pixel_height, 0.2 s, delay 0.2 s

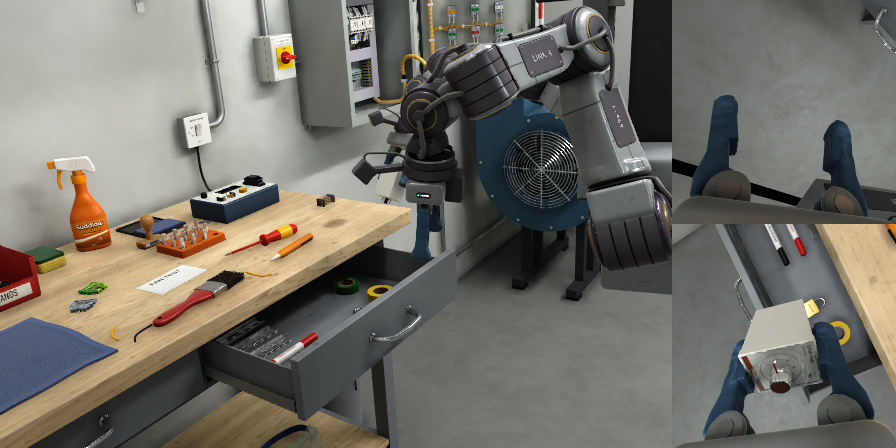R 86 357 1278, -40 85 -33, -63 0 78, 46. L 93 316 821, -6 99 12, 31 -9 95, 72. Base. Camera 666, -3 33 94, 100 9 0

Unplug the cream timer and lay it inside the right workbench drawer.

R374226221484488517491 L426236350 B500500500
